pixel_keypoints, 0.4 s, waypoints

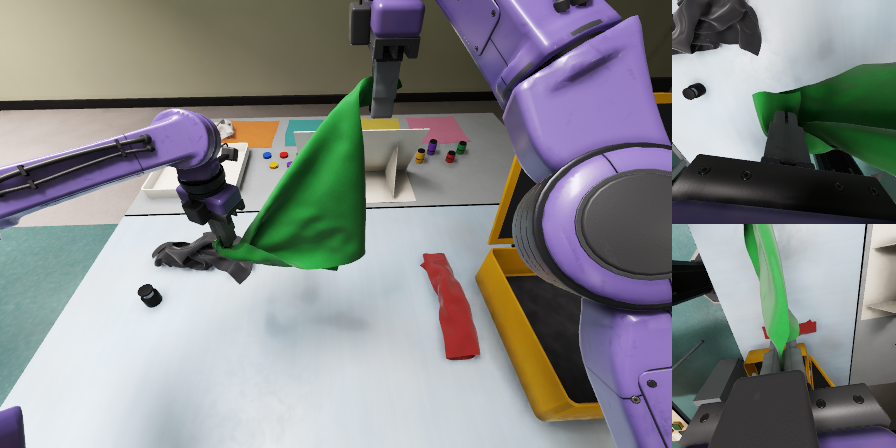R 62 -162 409, 0 70 72, -6 -72 69, 7. L -212 24 575, 1 70 72, 92 29 -29, 2. Base. Head 9 46. Camera 721, 0 -70 -72

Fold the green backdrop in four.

R554160499544326505542317493 L371444500395519500386514500 B500500499
